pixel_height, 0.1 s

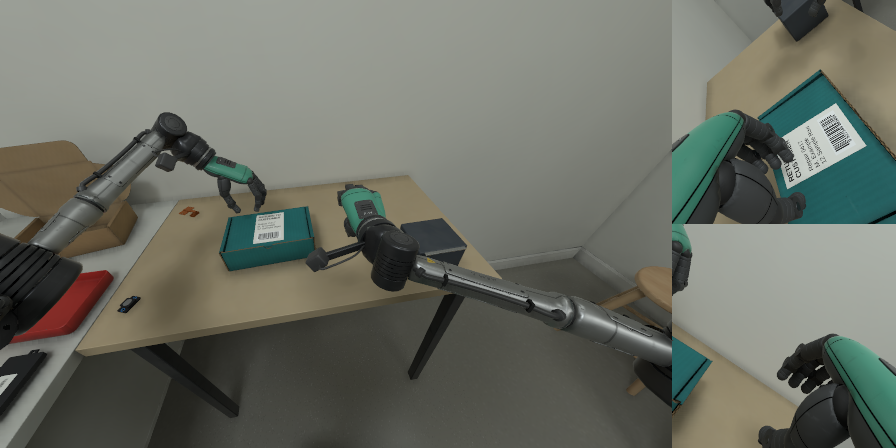R 14 307 404, -13 74 66, -15 -67 73, 50, tips 15 14 124, 21 79 126, 4 79 125, -13 80 121, -28 82 109. L -243 328 481, 0 100 -1, -98 0 -21, 33, tips 15 -24 124, 21 -71 126, 4 -72 125, -13 -73 121, -27 -75 109. Base. Head 10 29. Camera 452, -2 63 77, 100 3 0

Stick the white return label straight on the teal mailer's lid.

R346215145500500500501t500500500i500500500m500499500r500500500l500500500 L261207108501500500503t499502500i500499500m500499500r500500500l500499500 B500500500
